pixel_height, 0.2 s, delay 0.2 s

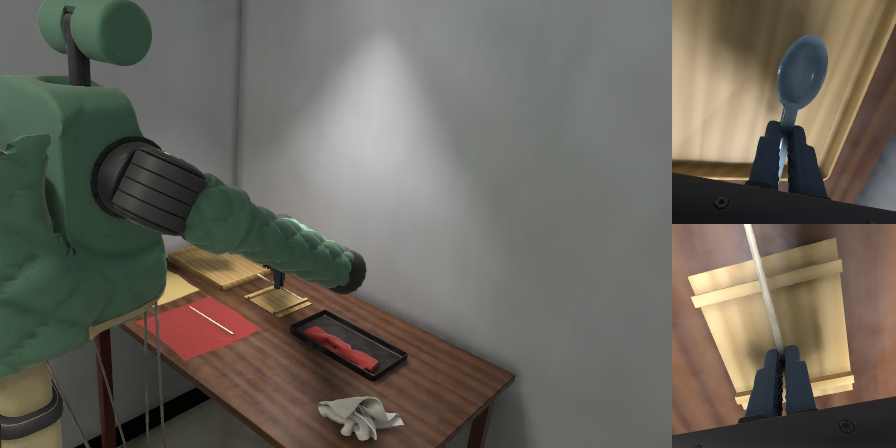R -111 890 1738, 0 100 0, -68 0 -73, 5. L -301 867 1940, 15 98 15, 65 -21 73, 9. Base. Camera 957, 3 35 94, 100 -9 0

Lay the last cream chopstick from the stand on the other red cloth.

R261288067499499500501 L232249090500500500498 B500500500
